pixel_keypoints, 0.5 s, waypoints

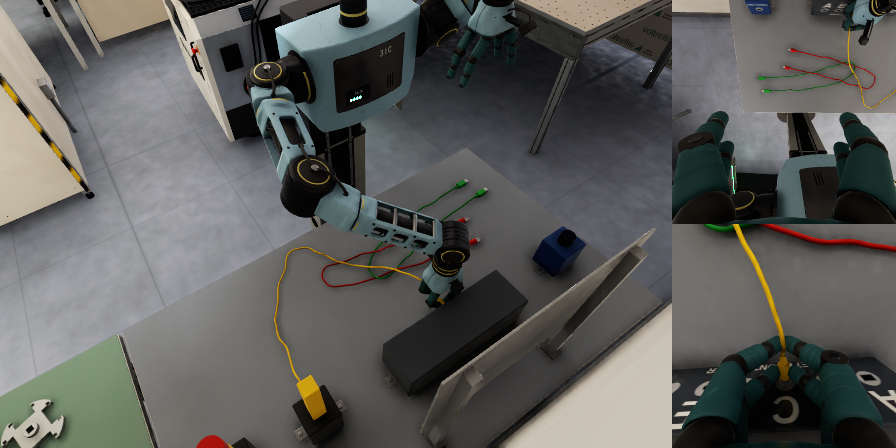R 244 172 1004, 6 61 79, 88 -41 25, 0, tips 19 -5 131, 19 5 131, -19 12 130, -19 -11 130. L 304 -330 875, 6 61 79, -84 46 -29, 112, tips 19 66 131, 19 -66 131, -19 -66 131, -19 66 131. Base. Camera 966, -6 -61 -79

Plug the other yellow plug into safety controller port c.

R607565501595608500604600501t500521488i500468478m500472484r500529482 L657176500 B500500500
